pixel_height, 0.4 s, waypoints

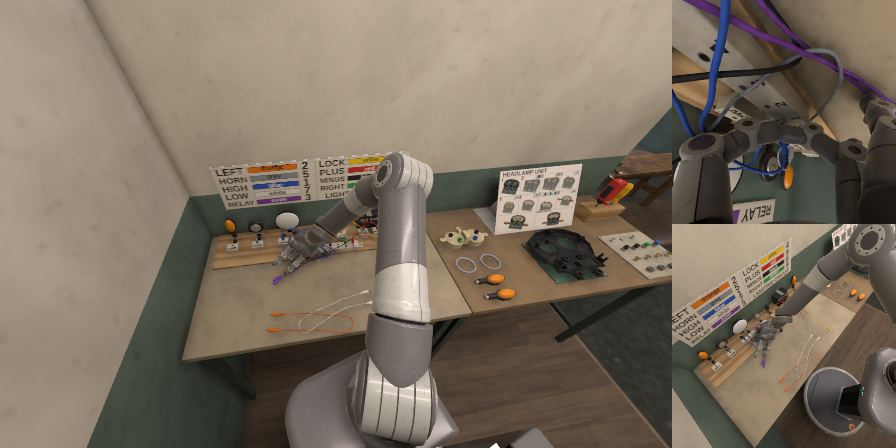R -188 842 684, -54 78 33, -40 10 -91, 0, tips 0 -14 159, 30 95 176, 0 3 156, -30 94 176. Base. Camera 889, 0 71 71, 100 0 0

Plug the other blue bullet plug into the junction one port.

R292248051499500500501t500516489i500499500m500482489r500500500 B500500501
